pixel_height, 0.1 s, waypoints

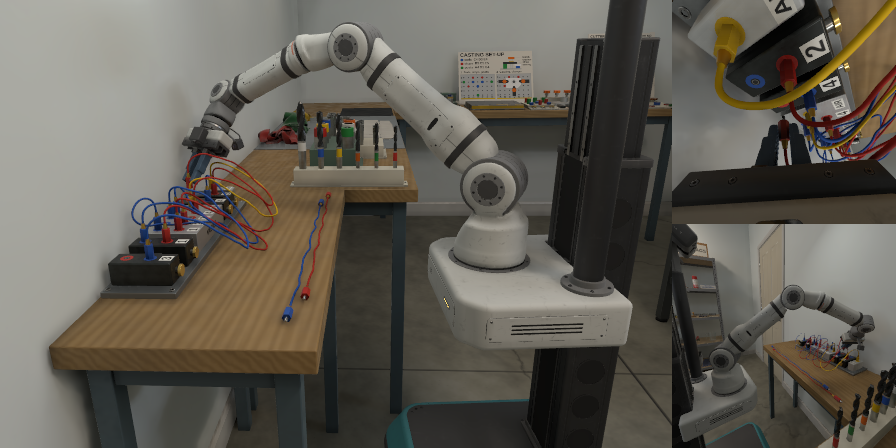R -346 303 1223, -34 75 -56, 85 0 -52, 13. Base. Camera 411, -1 33 94, 100 2 0

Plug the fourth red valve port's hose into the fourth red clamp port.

R191183093500500500487 B501500500
